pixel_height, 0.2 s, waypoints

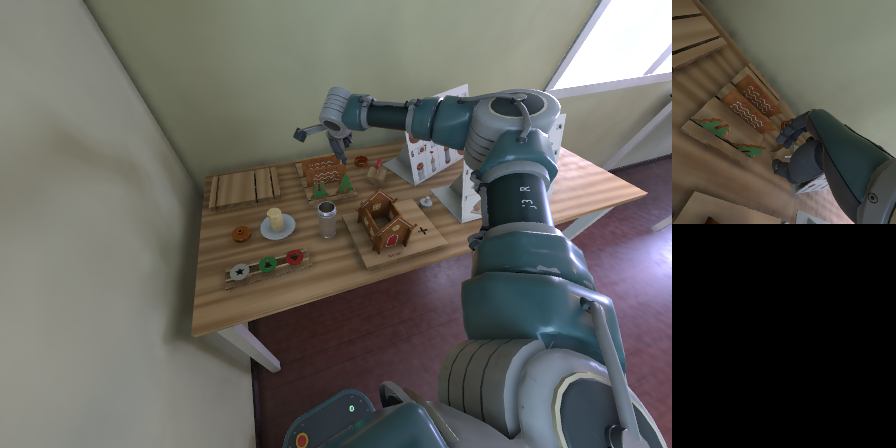R 18 401 632, 28 96 8, -26 -1 97, 24, tips 14 27 124, 23 66 126, 6 66 125, -10 40 66, -21 39 59. Base. Head -26 49. Camera 599, 0 75 66, 100 0 0

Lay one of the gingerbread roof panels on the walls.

R332156170501502499499t500500500i499500500m500500500r500500500l500500500 B501500500 E503498
